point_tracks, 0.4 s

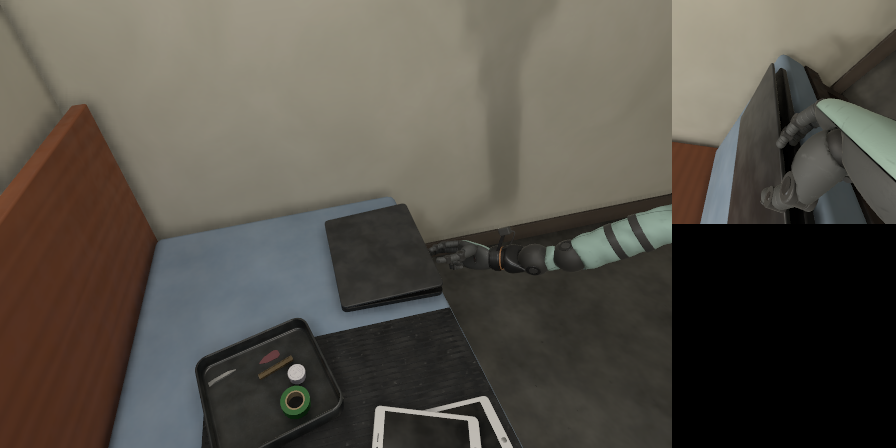R 271 83 1069, -98 18 -2, -6 -24 97, 58, tips 15 8 125, 23 72 124, 5 90 126, -11 40 66, -27 38 60. Base. Camera 828, -9 -76 -65
0: (479.4, 245.8, 1.071)
1: (440.3, 258.7, 1.031)
2: (431.5, 249.6, 1.107)
3: (0.015, 0.008, 0.125)
4: (0.023, 0.072, 0.124)
5: (0.005, 0.090, 0.126)
6: (-0.011, 0.040, 0.066)
7: (-0.027, 0.038, 0.060)
base: (0.000, 0.000, 0.000)

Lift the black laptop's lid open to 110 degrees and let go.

0: (478.8, 246.0, 1.072)
1: (440.2, 259.8, 1.030)
2: (430.7, 249.9, 1.110)
3: (0.014, 0.008, 0.125)
4: (0.024, 0.083, 0.126)
5: (0.005, 0.091, 0.125)
